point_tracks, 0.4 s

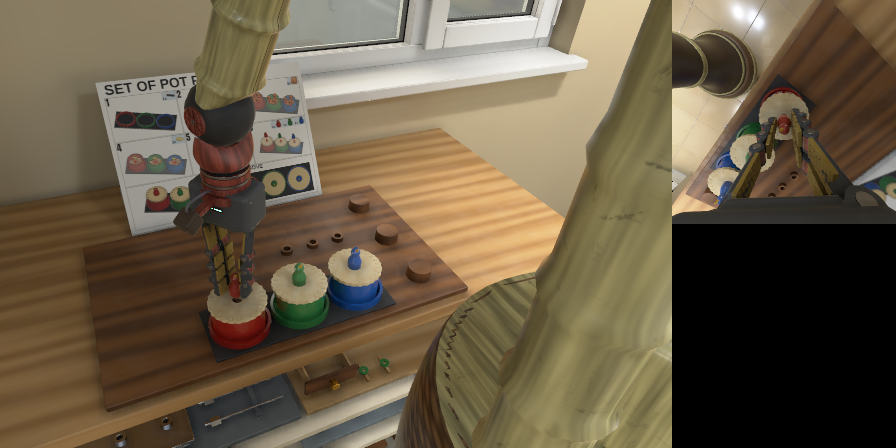R -153 87 771, -6 80 60, -92 -28 29, 23. Base. Camera 651, 6 -80 -59
0: (228.6, 216.6, 0.699)
1: (246.5, 284.8, 0.764)
2: (222.1, 275.8, 0.777)
base: (0.000, 0.000, 0.000)

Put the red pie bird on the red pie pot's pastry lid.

0: (228.8, 225.0, 0.707)
1: (245.6, 291.2, 0.774)
2: (223.0, 282.9, 0.785)
